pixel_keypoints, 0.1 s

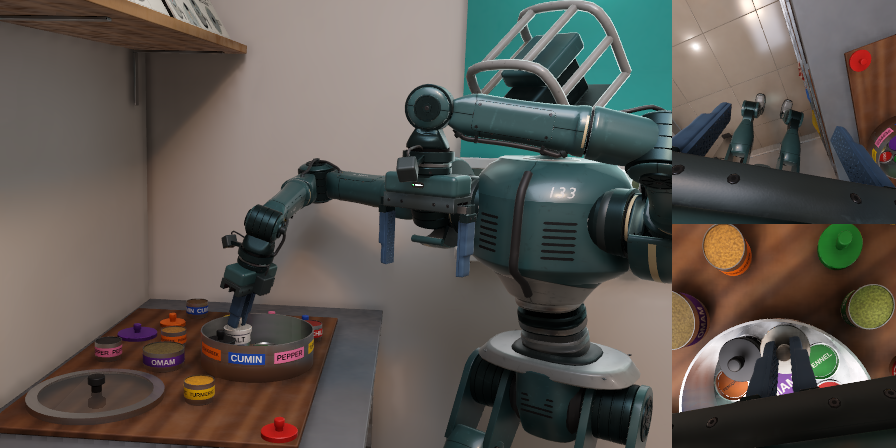R -194 189 1489, -28 91 30, 52 -12 85, 14. L 121 51 1039, -3 99 15, -79 -12 61, 110. Base. Camera 1361, 3 -99 -15

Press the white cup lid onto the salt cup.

R417567500398650504405646496 L590424500 B500500500
